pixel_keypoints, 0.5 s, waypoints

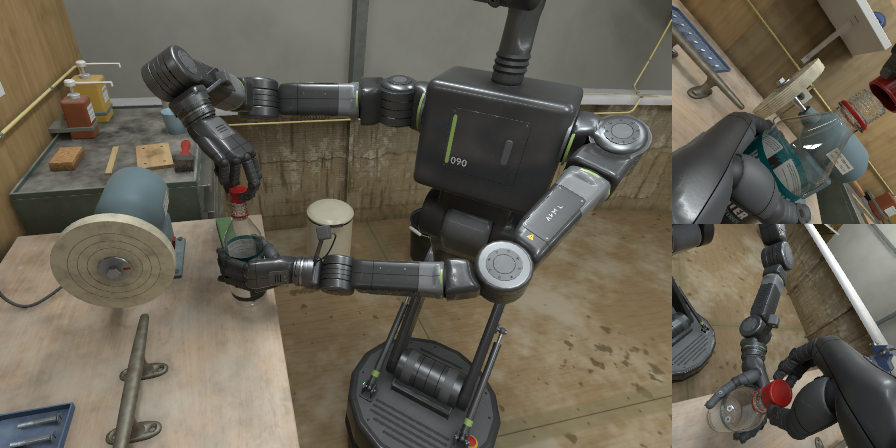R -180 -63 763, -4 83 56, 88 30 -38, 26, tips 15 25 124, 24 66 125, 5 66 125, -10 43 56, -22 42 51. L -207 50 856, -72 -41 55, 69 -38 62, 63, tips 15 1 124, 21 -81 125, 4 -74 126, -12 -78 122, -28 -99 105. Camera 1535, 4 -83 -56

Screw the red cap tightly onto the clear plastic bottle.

R396355500396445496409451504t502527491i498484495m500488495r500500500l501499500 L437578502411528493389544513t501468499i500516498m500508497r500505499l500505502
